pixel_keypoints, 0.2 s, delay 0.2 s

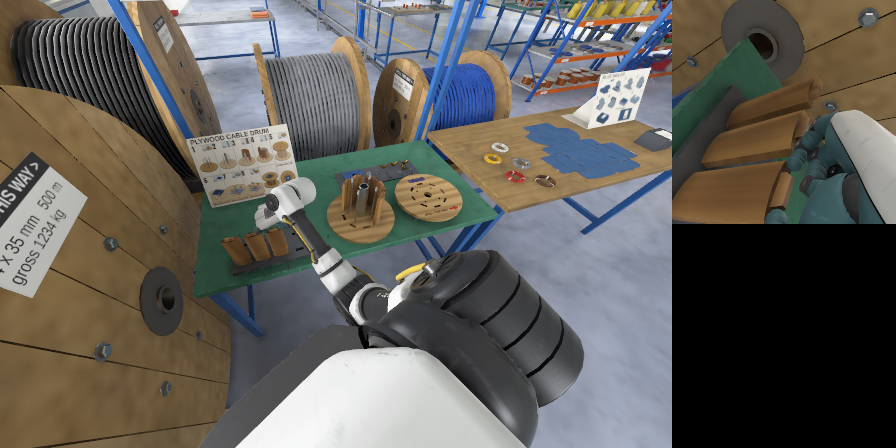R -212 19 756, -9 33 94, -96 23 -18, 21, tips 17 22 107, 17 72 107, 6 43 74, -10 40 66, -21 39 60. Base. Head -41 51. Camera 1546, 0 -63 -78

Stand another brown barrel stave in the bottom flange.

R430489502442506500432509503t500505500i500495501m500500500r500500500l500500500 B500500500
